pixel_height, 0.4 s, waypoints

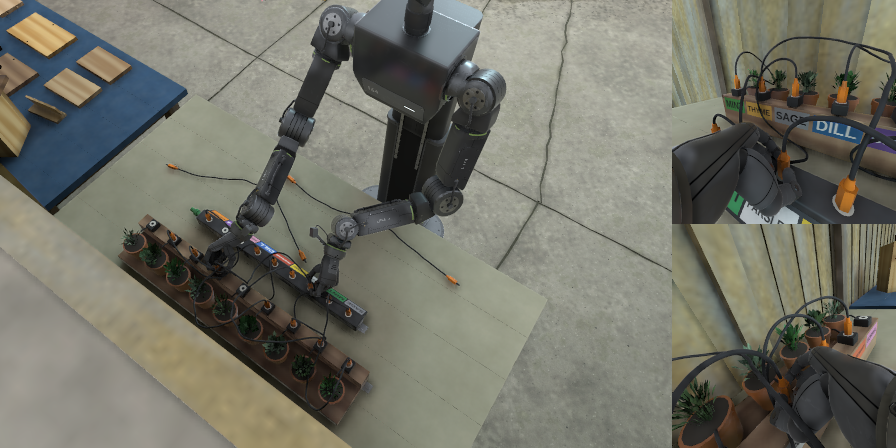R -319 1203 540, -7 58 -81, -99 4 11, 2, tips 14 29 89, 16 52 91, 5 37 58, -8 35 50, -18 34 46. L -75 1271 524, -64 74 -23, -22 11 97, 2, tips 18 -29 89, 15 -52 91, 6 -36 57, -9 -35 50, -18 -34 45. Base. Camera 1314, 0 87 50, 100 0 0

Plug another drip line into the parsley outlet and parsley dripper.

R218269117500500500514t500491502i499508500m500500504r500499504l500500502 L309286050500500500516t496510502i498489501m500499506r500500504l501501504 B500500500
